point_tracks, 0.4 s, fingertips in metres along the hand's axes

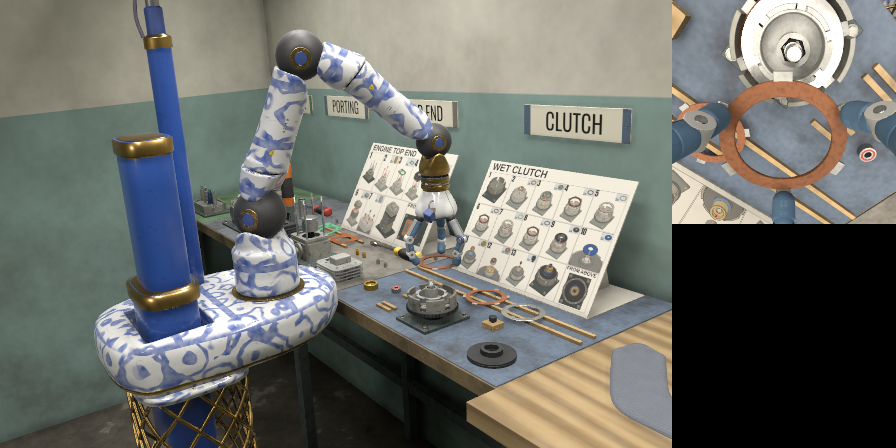R 222 69 1394, 8 96 27, -68 -14 72, 83, tips 0 -48 146, 43 25 147, -44 25 146. Base. Camera 580, -8 -96 -27
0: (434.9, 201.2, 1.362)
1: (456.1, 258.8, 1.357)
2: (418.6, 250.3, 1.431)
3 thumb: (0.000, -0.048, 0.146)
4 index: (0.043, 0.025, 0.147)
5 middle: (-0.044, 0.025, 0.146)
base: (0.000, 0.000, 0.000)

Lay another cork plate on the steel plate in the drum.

0: (428.7, 222.3, 1.322)
1: (444.3, 282.3, 1.317)
2: (417.3, 271.6, 1.390)
3 thumb: (0.000, -0.034, 0.144)
4 index: (0.025, 0.014, 0.143)
5 middle: (-0.025, 0.014, 0.143)
